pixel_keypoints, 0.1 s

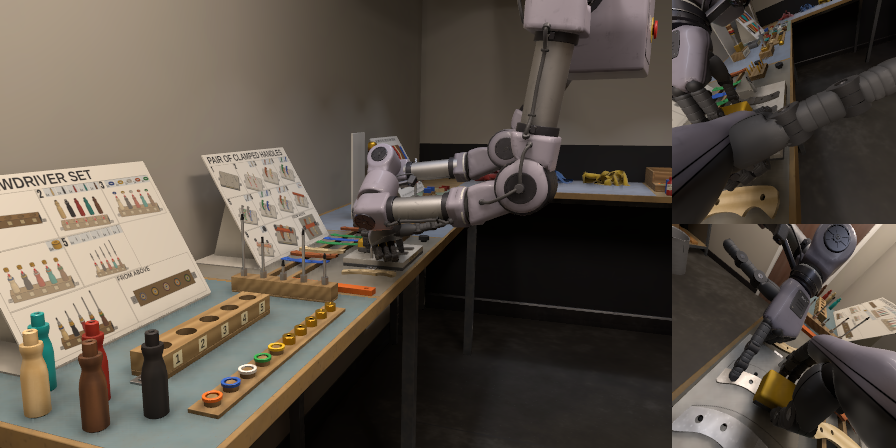R 97 46 1442, -1 98 18, -37 16 -91, 33, tips 11 21 124, 22 69 125, 5 70 125, -12 43 56, -28 40 51. L 154 106 1332, 26 96 8, 0 8 -100, 78, tips 122 -1 32, 31 -148 91, 5 -40 63, -11 -38 59, -27 -36 55. Base. Camera 1196, 0 -98 -18

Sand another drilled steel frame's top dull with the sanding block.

R527458509529526504524531514t508540485i498480494m500481493r500500500l500500500 L553496502568575503564569492t500500500i499511513m500500501r500501500l500501501 B500500500
